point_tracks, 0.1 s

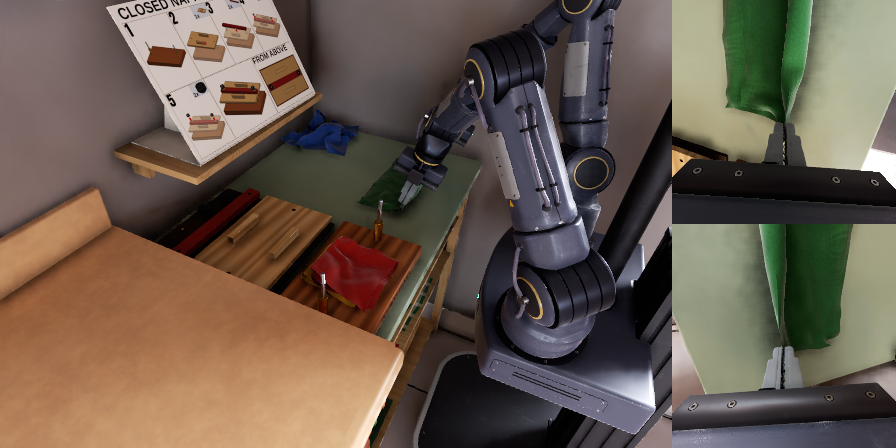R 293 -204 1293, -26 63 73, -85 -51 14, 2. L 171 -65 1108, -28 67 68, 85 51 -15, 2. Base. Camera 680, 1 -79 -61
0: (455.0, 119.3, 1.205)
1: (439.6, 154.4, 1.291)
2: (432.9, 150.7, 1.294)
10: (424.3, 159.6, 1.026)
11: (407.8, 199.1, 1.106)
12: (400.1, 194.7, 1.109)
base: (0.000, 0.000, 0.000)

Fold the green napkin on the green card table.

0: (459.6, 125.4, 1.208)
1: (443.2, 159.7, 1.295)
2: (436.7, 155.9, 1.298)
10: (430.5, 167.0, 1.028)
11: (412.5, 205.1, 1.109)
12: (405.4, 200.9, 1.112)
